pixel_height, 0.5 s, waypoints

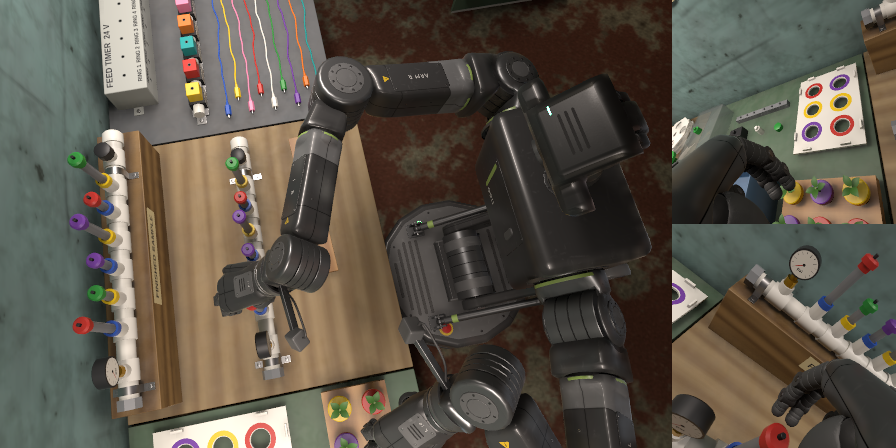R -150 811 86, 1 100 0, -98 1 -18, 36, tips 15 21 124, 24 72 126, 6 72 125, -10 41 61, -21 39 55. L 86 732 -93, 0 100 0, 75 0 66, 40, tips 15 -19 124, 24 -74 125, 6 -75 126, -10 -40 66, -21 -39 59. Base. Camera 991, 0 96 28, 100 0 0

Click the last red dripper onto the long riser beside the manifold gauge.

R249301193500500500484t500509500i500490500m501491500r500499505l500500504 L390415258500500500501t500500500i500500500m500500500r500500500l500500500 B500500500
